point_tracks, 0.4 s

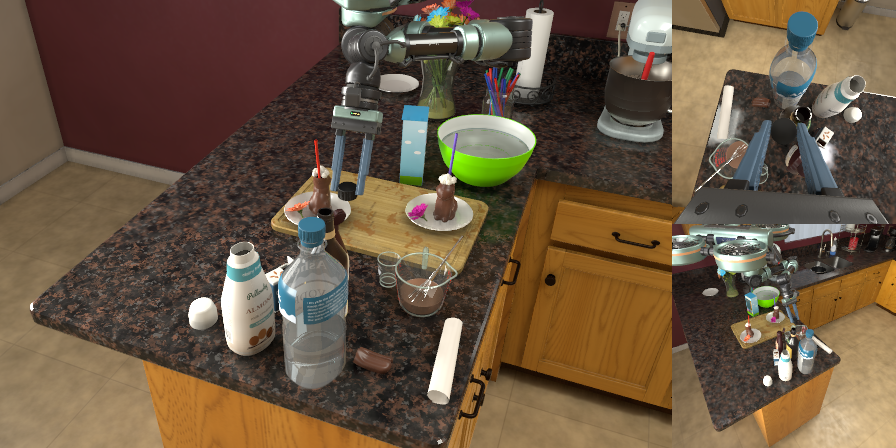R 21 -67 1160, -14 98 12, -95 -17 26, 35. Camera 921, 0 -82 -57
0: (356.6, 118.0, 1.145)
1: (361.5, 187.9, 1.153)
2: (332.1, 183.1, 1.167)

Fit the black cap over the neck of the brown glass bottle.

0: (335.3, 130.2, 1.138)
1: (338.8, 200.2, 1.146)
2: (312.6, 195.8, 1.159)
